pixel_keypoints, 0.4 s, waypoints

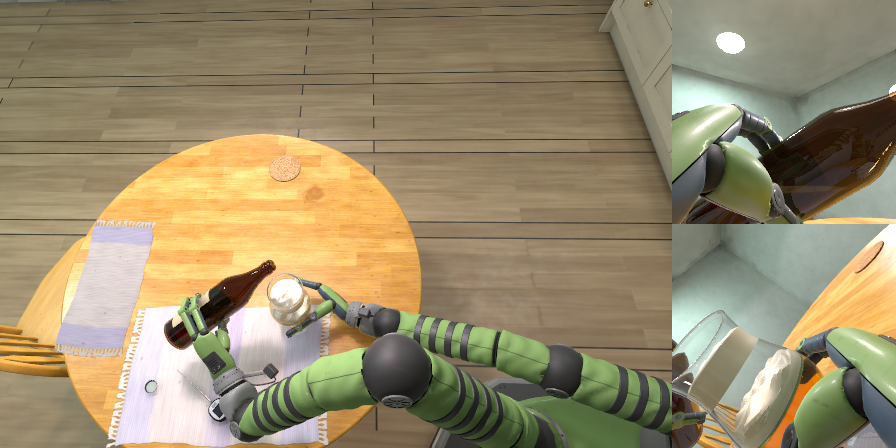R -120 216 1109, -95 31 -9, -31 -82 48, 94, tips 14 -11 146, 23 101 144, 6 96 144. L -276 191 1004, -26 -55 79, 57 58 59, 79, tips 13 8 144, 22 -86 144, 6 -86 144. Camera 1152, -5 -49 -87

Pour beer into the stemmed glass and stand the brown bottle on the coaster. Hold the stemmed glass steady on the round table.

R497607499456659503446603496t501510502i499488500m501492499 L376618491395570484363546500t503469505i499521497m500511498
